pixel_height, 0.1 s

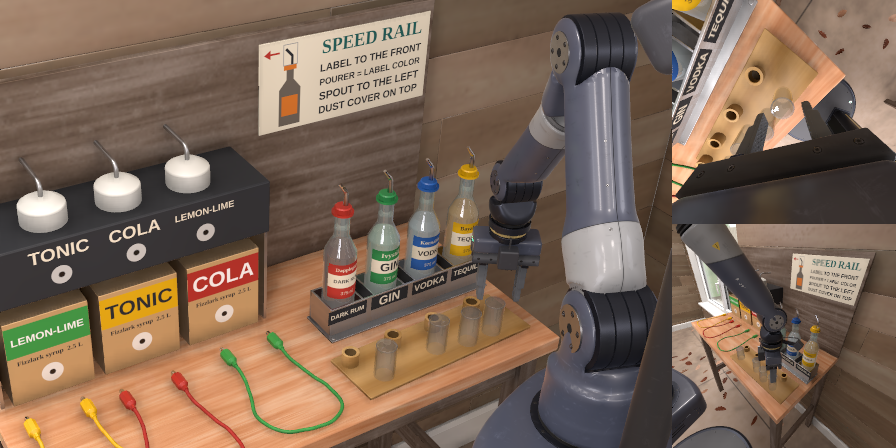R 328 1033 1438, 0 100 1, 100 0 -3, 51. Base. Camera 1125, 2 53 85, 100 -5 0

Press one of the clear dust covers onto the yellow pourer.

R497291091500500500500 B500500500
